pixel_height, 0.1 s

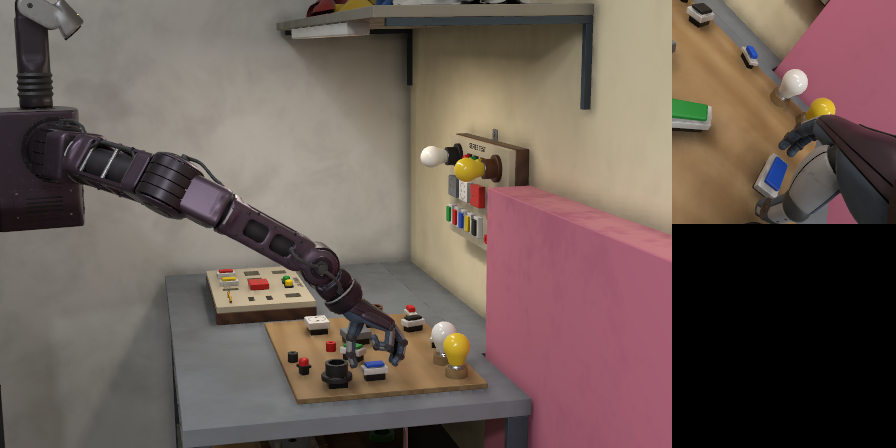R 55 521 1542, 0 100 0, 97 0 23, 56, tips 13 5 104, 20 74 105, 6 74 105, -8 34 55, -18 32 50. Base. Camera 564, 0 18 98, 100 2 0

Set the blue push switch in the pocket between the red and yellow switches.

R373362038500500500499t500500500m500499500r500500500l501500499 B500500500
